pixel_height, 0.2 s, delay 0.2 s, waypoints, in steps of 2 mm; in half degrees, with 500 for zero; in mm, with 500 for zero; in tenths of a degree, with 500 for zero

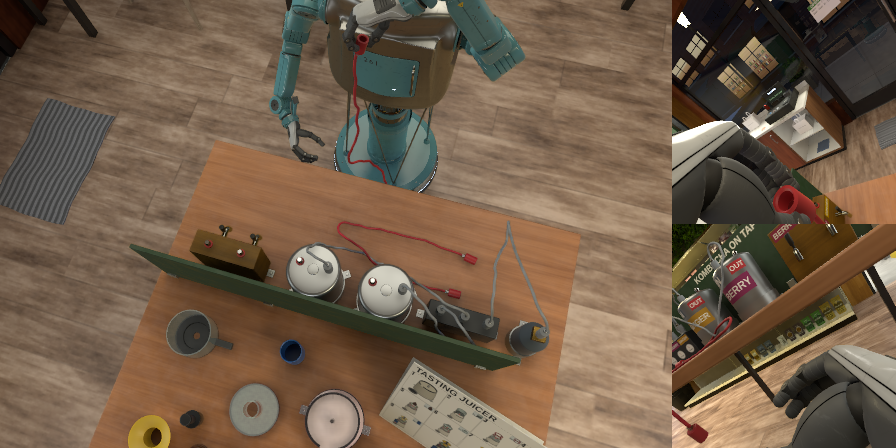R -148 1721 872, 89 21 -41, -42 0 -91, 42, tips 15 18 124, 21 75 126, 4 75 125. L 8 929 719, -25 97 -5, 95 26 19, 17, tips 15 -28 124, 21 -61 126, 4 -59 125. Base. Camera 2409, -5 94 32, 100 5 0

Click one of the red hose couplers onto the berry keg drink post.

R317149344500500500501t500500500i500500500m500500500 L361040740500502499485t503482495i499514495m501504498 B532414500
